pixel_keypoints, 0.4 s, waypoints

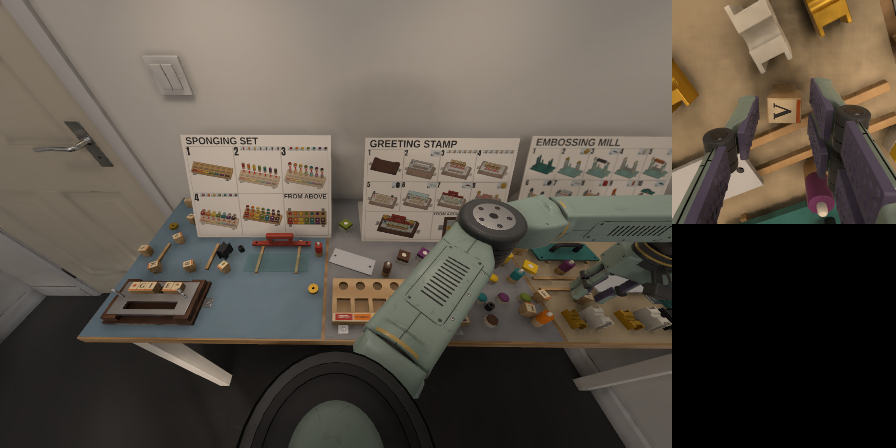R 607 163 534, 0 70 71, -89 -33 32, 35. Base. Head 0 46. Camera 539, 0 -70 -72

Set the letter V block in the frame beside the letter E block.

R800557503762606507742595497 B500500500
